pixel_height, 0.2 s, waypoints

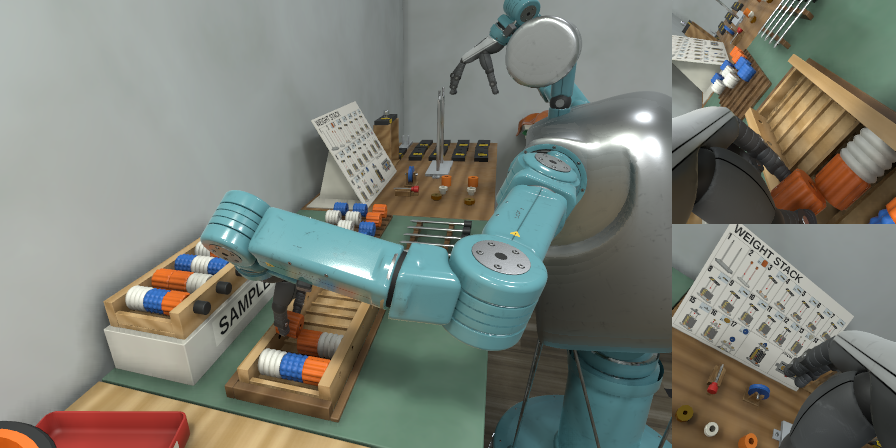R 371 130 1247, 0 100 0, -80 0 60, 96, tips 15 -12 123, 21 106 124, 4 106 125. L -96 377 563, -11 99 5, -34 1 -94, 17, tips 16 -25 124, 15 -69 125, 6 -45 63. Base. Camera 447, -3 37 93, 100 7 0

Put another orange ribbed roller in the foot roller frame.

L289325056496500491484t502479494i504520494m500500500
